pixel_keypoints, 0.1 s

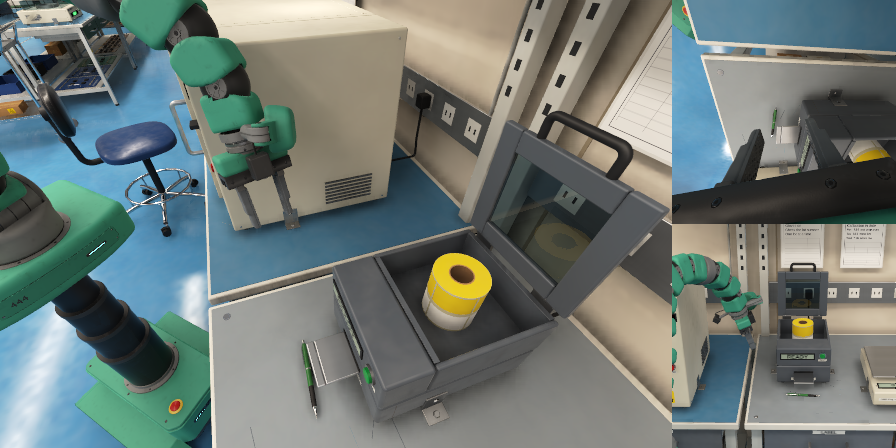R -115 -19 538, 21 85 48, 82 -42 39, 51. Camera 593, -1 -73 -68

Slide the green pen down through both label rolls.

R416431528419536516456514504
